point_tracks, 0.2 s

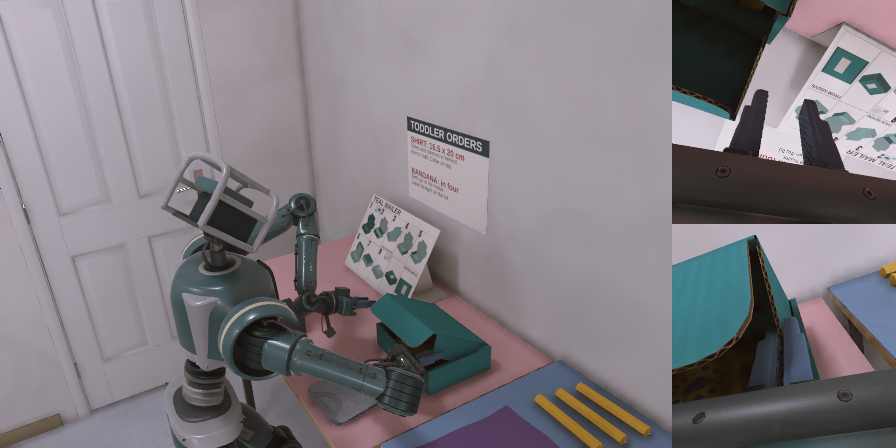R 268 345 1494, 91 -23 34, 41 41 -81, 2. L 95 234 1685, 86 5 52, -50 -14 85, 28. Base. Camera 1055, -8 -91 -41
0: (396.7, 367.5, 1.453)
1: (433.7, 350.4, 1.503)
2: (438.4, 355.5, 1.485)
10: (332.5, 302.2, 1.623)
11: (362.5, 299.1, 1.705)
12: (371.4, 303.3, 1.664)
base: (0.000, 0.000, 0.000)

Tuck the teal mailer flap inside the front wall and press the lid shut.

0: (396.6, 367.4, 1.453)
1: (433.7, 350.4, 1.503)
2: (438.6, 355.7, 1.484)
10: (331.6, 294.4, 1.619)
11: (360.6, 295.4, 1.703)
12: (369.9, 298.7, 1.663)
